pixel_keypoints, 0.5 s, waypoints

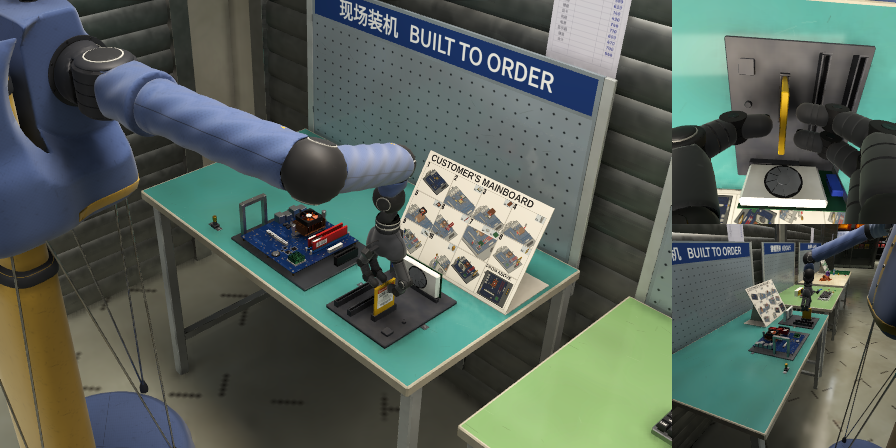R 123 159 2008, 0 84 54, -67 -40 63, 22, tips 0 -23 158, 15 21 160, -15 21 160. Base. Camera 1309, 1 -84 -54

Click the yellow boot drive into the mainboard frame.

R549535500552598502543589499t500505500i500496500m500496500 B500500500
